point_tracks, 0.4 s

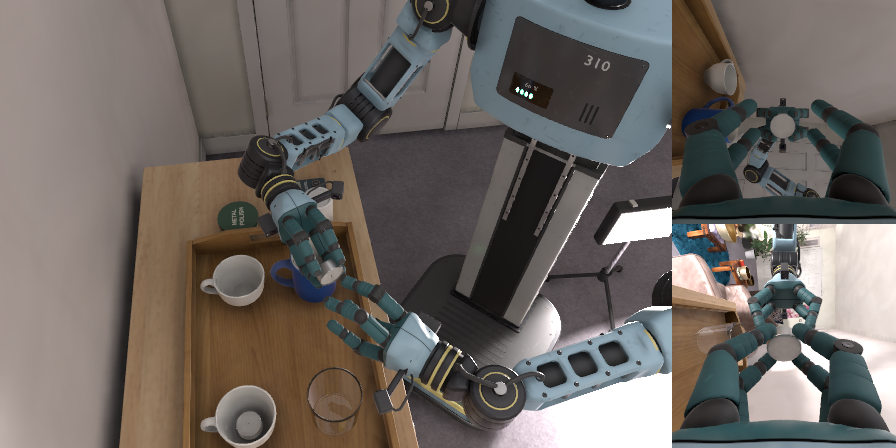R -13 62 786, 47 73 -50, -4 -55 -83, 15, tips 19 -15 130, 19 16 131, -19 16 131, -19 -16 131. L 9 111 751, -82 -46 34, -4 -54 -84, 56, tips 19 36 131, 19 -36 131, -19 -36 131, -19 35 131. Camera 873, 0 -62 -78
0: (288.9, 206.4, 0.846)
1: (326.3, 272.9, 0.801)
2: (325.1, 260.8, 0.771)
3: (0.019, -0.015, 0.130)
4: (0.019, 0.016, 0.131)
5: (-0.019, 0.016, 0.131)
6: (-0.019, -0.016, 0.131)
10: (419.7, 353.0, 0.711)
11: (341.0, 292.8, 0.719)
12: (342.6, 316.5, 0.783)
13: (0.019, 0.036, 0.131)
14: (0.019, -0.036, 0.131)
15: (-0.019, -0.036, 0.131)
16: (-0.019, 0.035, 0.131)

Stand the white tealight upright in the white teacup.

0: (288.8, 206.4, 0.846)
1: (326.0, 270.5, 0.795)
2: (325.3, 263.4, 0.777)
3: (0.019, -0.008, 0.128)
4: (0.019, 0.005, 0.126)
5: (-0.019, 0.004, 0.126)
6: (-0.019, -0.004, 0.126)
10: (409.0, 339.7, 0.721)
11: (331.5, 280.6, 0.731)
12: (333.9, 305.4, 0.794)
16: (-0.019, 0.036, 0.131)
